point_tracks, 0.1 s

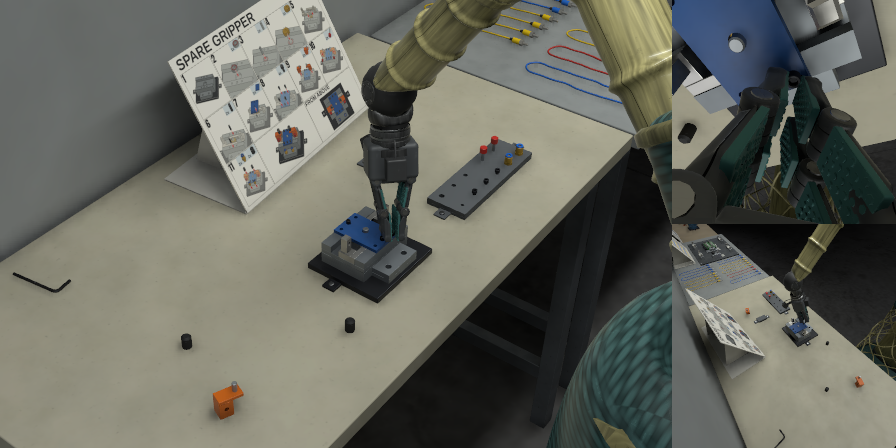R 91 4 1713, 4 93 37, 99 -9 13, 8. Base. Camera 1164, 0 -78 -63
0: (389.6, 155.3, 1.668)
1: (382.4, 226.0, 1.711)
2: (399.1, 224.5, 1.715)
base: (0.000, 0.000, 0.000)

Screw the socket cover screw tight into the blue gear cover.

0: (395.4, 156.5, 1.668)
1: (380.9, 224.6, 1.717)
2: (392.7, 227.0, 1.712)
